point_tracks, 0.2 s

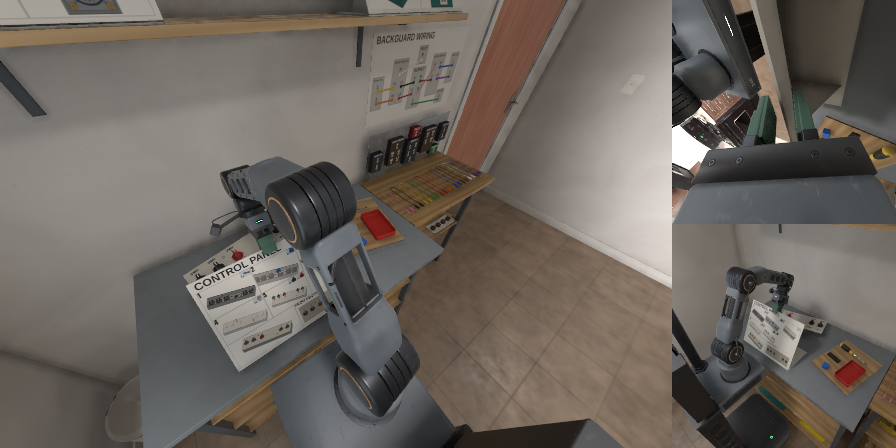R -190 64 624, 27 90 33, -50 -16 85, 24. Base. Camera 750, 0 -71 -71
0: (249.6, 205.8, 0.585)
1: (268.8, 247.9, 0.605)
2: (265.0, 243.9, 0.643)
base: (0.000, 0.000, 0.000)

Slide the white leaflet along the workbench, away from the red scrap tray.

0: (251.8, 211.7, 0.589)
1: (270.7, 253.1, 0.610)
2: (266.9, 248.9, 0.648)
base: (0.000, 0.000, 0.001)
